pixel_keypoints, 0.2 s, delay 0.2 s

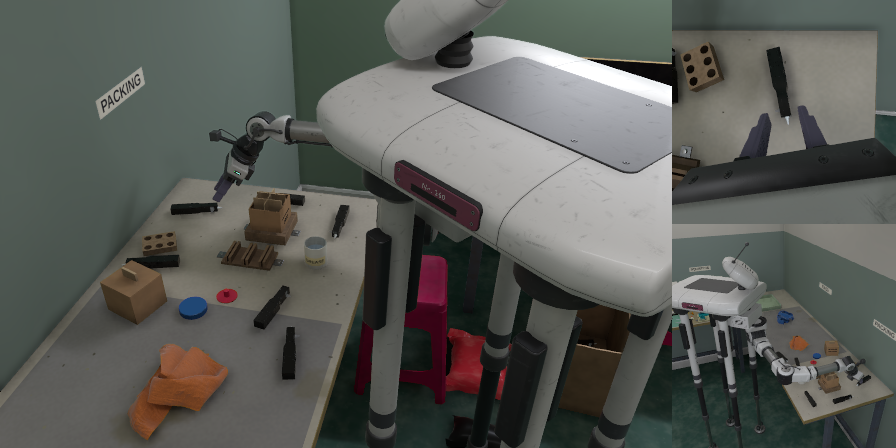R -308 -84 1623, -56 70 44, -8 -57 82, 38. Base. Camera 915, -2 -82 -57

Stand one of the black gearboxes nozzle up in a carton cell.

R405408506 B500500500
